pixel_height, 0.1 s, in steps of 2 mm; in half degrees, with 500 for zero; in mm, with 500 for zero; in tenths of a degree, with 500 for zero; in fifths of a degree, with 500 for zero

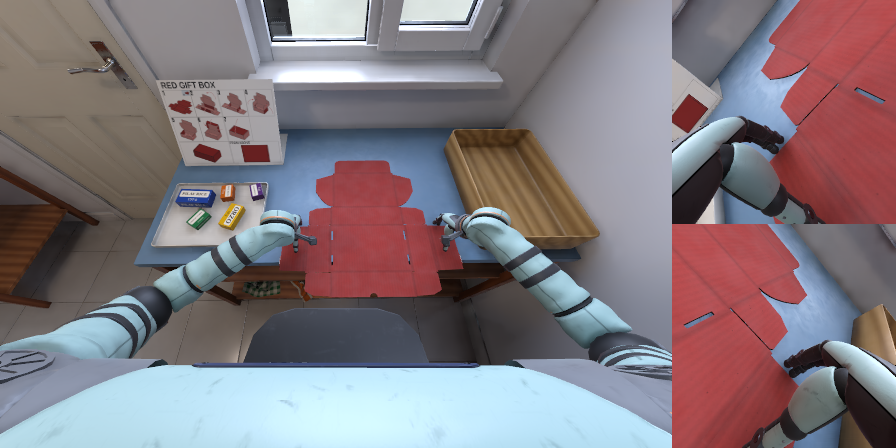R 330 630 322, 0 99 -11, -1 11 99, 81, tips 13 -11 103, 18 89 104, 4 86 106. L -122 630 318, 0 99 -11, 1 -11 -99, 81, tips 13 10 103, 18 -89 104, 4 -86 106. Base. Head 0 56. Camera 1408, 0 87 50, 100 0 0

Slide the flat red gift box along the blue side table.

R442230399499500500500t500500500i500500500m499498500 L296231398498500499500t500500500i500500500m500501500 B500500500
